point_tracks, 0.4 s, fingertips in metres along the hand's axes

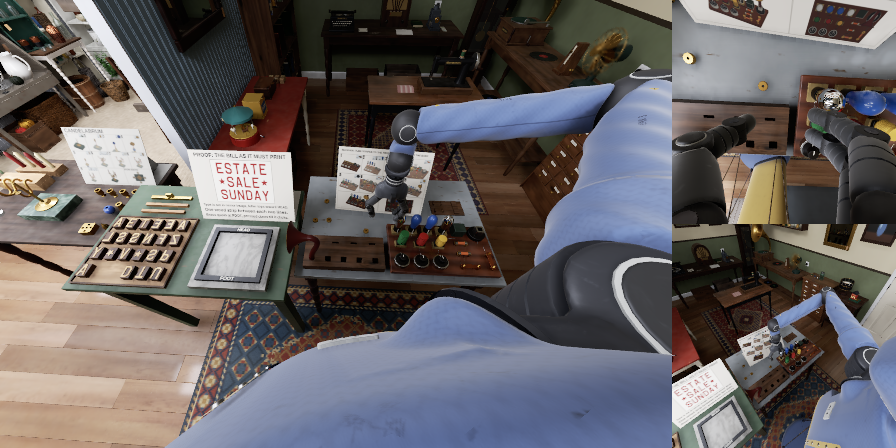R 194 -40 887, 1 58 82, 100 4 -4, 67, tips 0 -49 177, 15 41 178, -15 41 178. Base. Head -20 54. Camera 883, 0 -58 -82
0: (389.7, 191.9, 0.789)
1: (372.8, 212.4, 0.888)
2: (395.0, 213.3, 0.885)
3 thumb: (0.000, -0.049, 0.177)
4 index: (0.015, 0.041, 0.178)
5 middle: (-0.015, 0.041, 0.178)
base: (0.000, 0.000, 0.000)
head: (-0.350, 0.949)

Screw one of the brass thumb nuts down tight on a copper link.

0: (370.8, 201.0, 0.879)
1: (358.8, 218.7, 0.979)
2: (376.1, 219.4, 0.976)
3 thumb: (0.000, -0.042, 0.177)
4 index: (0.015, 0.038, 0.178)
5 middle: (-0.015, 0.038, 0.178)
